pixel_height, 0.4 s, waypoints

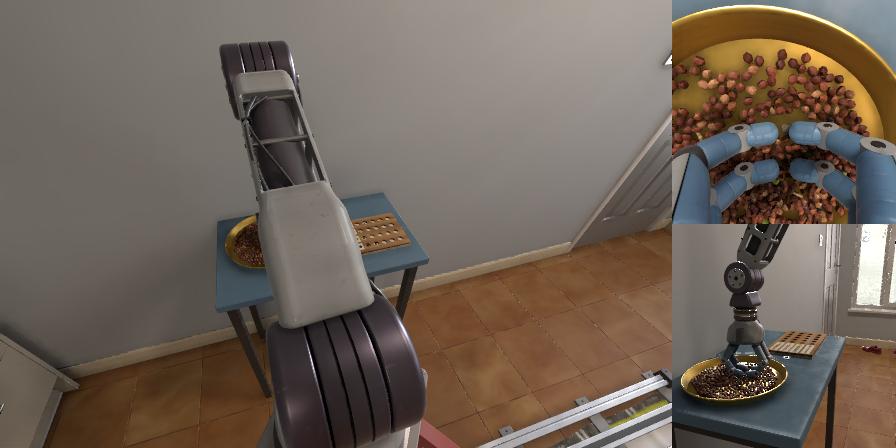R -199 699 694, -5 100 -2, 41 0 -91, 8, tips 18 -12 131, 18 12 131, -18 12 131, -18 -12 130. Head -69 42. Camera 707, 0 66 75, 100 0 0

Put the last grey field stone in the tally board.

R276242004t500500500i500500500m500500500r500500500
